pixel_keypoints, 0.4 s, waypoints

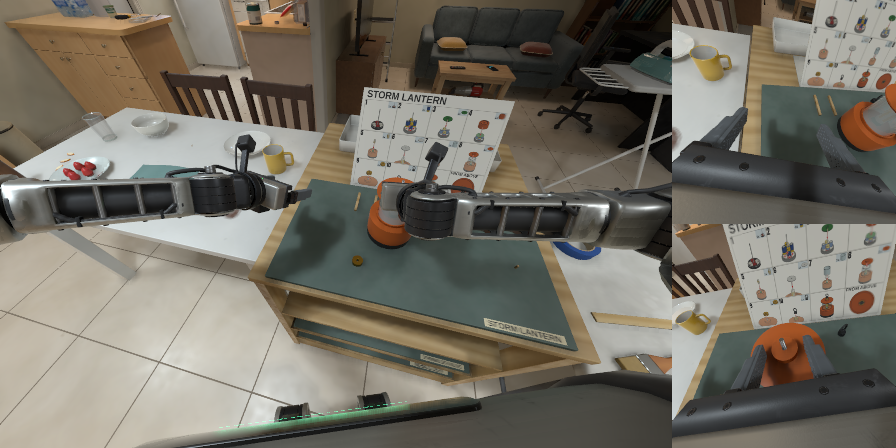R 151 -82 512, 10 -33 94, 99 8 -7, 52. L -115 -91 541, 37 -21 90, 89 35 -28, 97. Base. Head -6 51. Camera 1333, 0 -63 -78

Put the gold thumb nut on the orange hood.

R579476392549452418582456416 L417448498 B500500500 E503498
